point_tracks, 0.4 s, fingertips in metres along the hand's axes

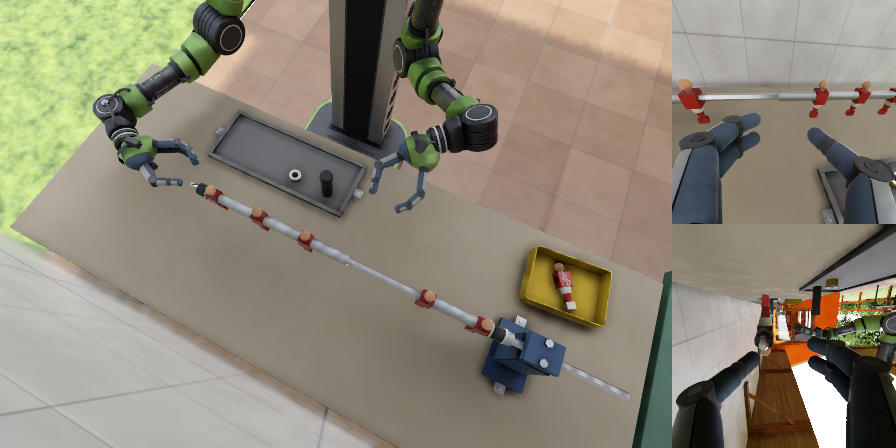R -361 -130 858, 93 36 -2, 34 -84 42, 52, tips 0 -35 145, 12 33 146, -12 34 147. L 112 -58 778, -58 81 7, -79 -58 22, 51, tips 0 35 145, 12 -34 147, -12 -34 147. Base. Camera 889, -1 -35 -94
0: (136.8, 150.3, 0.861)
1: (175.3, 180.4, 0.843)
2: (190.8, 156.9, 0.873)
3 thumb: (0.000, -0.035, 0.145)
4 index: (0.012, 0.033, 0.146)
5 middle: (-0.012, 0.034, 0.147)
10: (420.0, 150.0, 0.770)
11: (373.6, 186.8, 0.786)
12: (400.6, 205.3, 0.770)
13 thumb: (0.000, 0.035, 0.145)
14 index: (0.012, -0.034, 0.147)
15 middle: (-0.012, -0.034, 0.147)
base: (0.000, 0.000, 0.000)

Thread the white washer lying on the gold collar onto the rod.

0: (153.5, 127.5, 0.820)
1: (204.5, 157.5, 0.855)
2: (208.6, 137.5, 0.898)
3 thumb: (0.000, -0.034, 0.145)
10: (420.3, 149.9, 0.770)
11: (373.8, 186.7, 0.786)
12: (401.0, 205.3, 0.770)
